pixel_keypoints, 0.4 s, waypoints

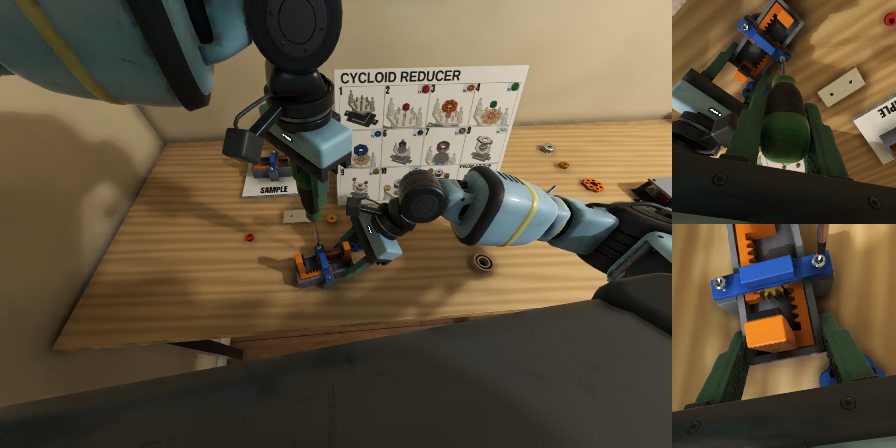R 18 77 487, -59 60 55, -29 -79 55, 56. L -37 -48 344, -1 58 82, -70 -59 41, 29. Base. Camera 467, 0 -57 -82

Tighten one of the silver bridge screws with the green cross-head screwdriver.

R546503499512572506503533494 L467342495470455465482453529 B500500500
